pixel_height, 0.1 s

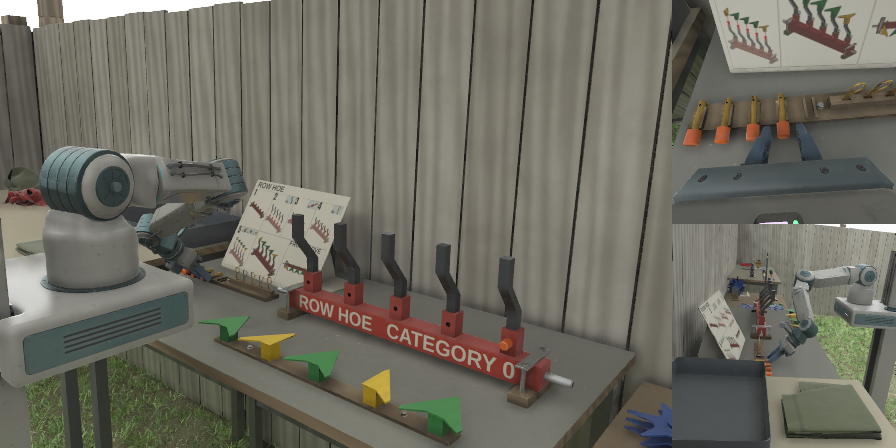R -375 524 1638, 47 71 53, 75 -1 -66, 35. Base. Camera 552, 0 22 98, 100 -2 0

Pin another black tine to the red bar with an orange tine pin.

R202275024500500500500 B500500500
